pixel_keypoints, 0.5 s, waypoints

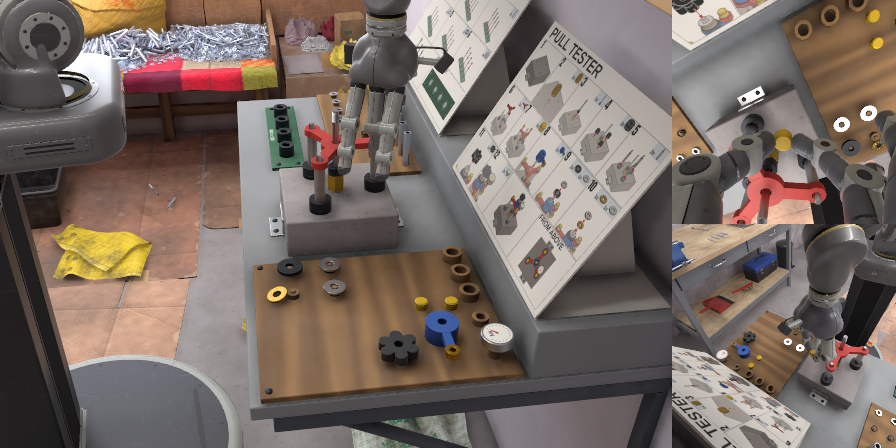R 77 -138 1174, 2 84 55, -37 51 -78, 15, tips 0 -21 176, 30 98 175, 0 17 178, -30 99 175. Camera 716, 0 -84 -55

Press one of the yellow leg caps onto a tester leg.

R542218528542320522539327531t500506498i500497501m500491497r500496501
